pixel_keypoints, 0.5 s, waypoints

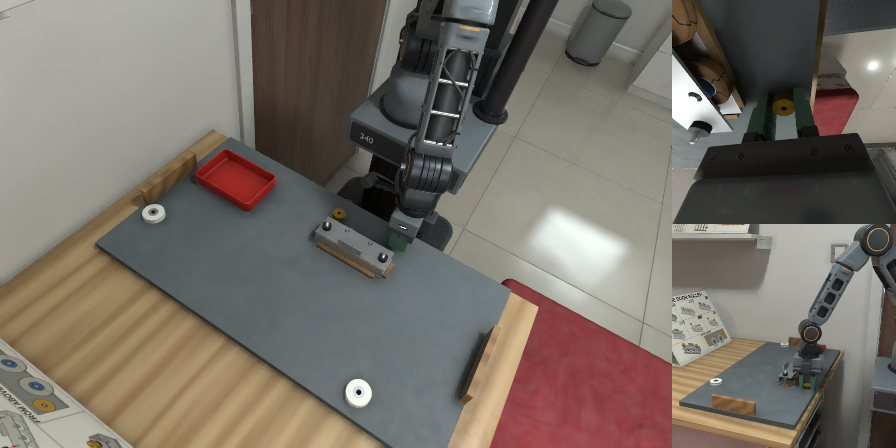R 131 27 884, -12 62 78, 45 -67 60, 25. Camera 726, 12 -61 -78

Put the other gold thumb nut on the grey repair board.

R579461501559535496568504506
